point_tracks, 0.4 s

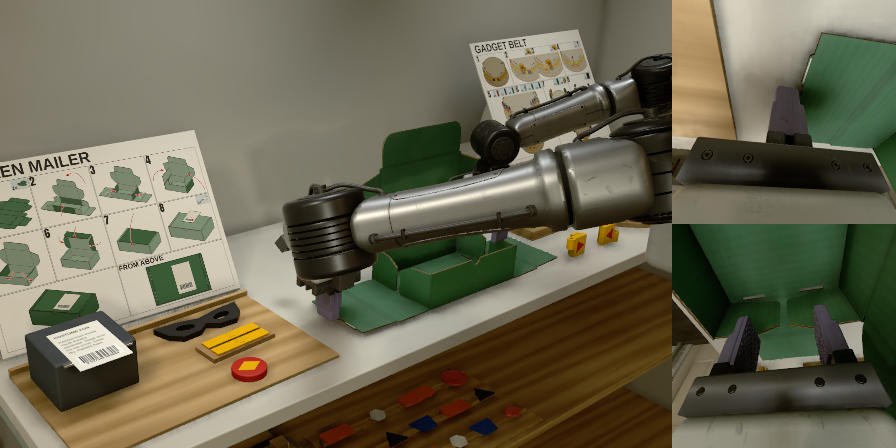R 288 9 1564, -3 92 39, -65 -31 69, 58. L -13 144 1360, -2 93 38, 78 -22 59, 0. Base. Camera 673, 2 -93 -38
0: (490.8, 169.1, 1.517)
1: (500.5, 234.4, 1.537)
2: (468.9, 221.6, 1.591)
10: (328.5, 243.3, 1.314)
11: (331.9, 307.1, 1.366)
12: (322.5, 310.5, 1.354)
base: (0.000, 0.000, 0.000)

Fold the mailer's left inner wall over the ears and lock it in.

0: (491.4, 175.5, 1.521)
1: (501.9, 240.8, 1.539)
2: (469.8, 228.0, 1.595)
10: (330.5, 249.9, 1.320)
11: (333.8, 313.1, 1.372)
12: (324.5, 316.5, 1.360)
